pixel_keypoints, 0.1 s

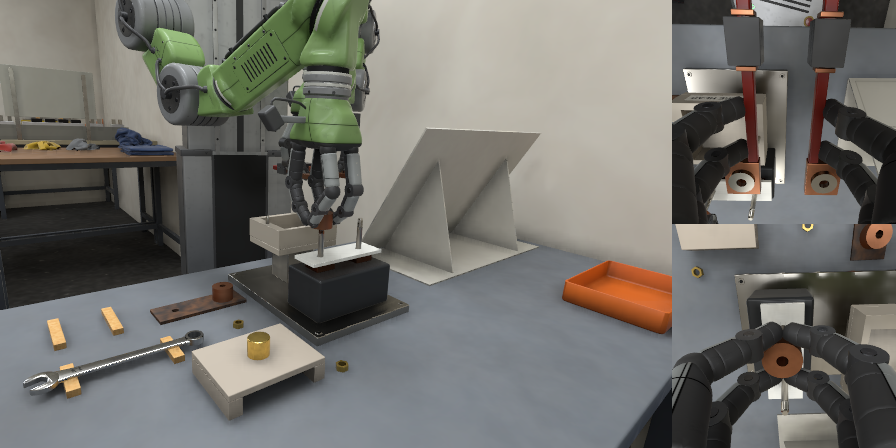R -19 -11 545, -5 97 25, -63 -22 74, 0, tips 19 -8 144, 18 7 144, -18 7 144, -18 -9 145. L -36 -97 734, -5 97 25, 78 -11 62, 52, tips 18 34 147, 18 -34 146, -18 -34 146, -18 34 146. Base. Camera 271, 5 -97 -25

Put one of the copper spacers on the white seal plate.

R488366506488504506479500506t499505498i500490495m500490495r500512494 L482313500492416494466418506t500481496i500530490m500529491r500470490 B500500500
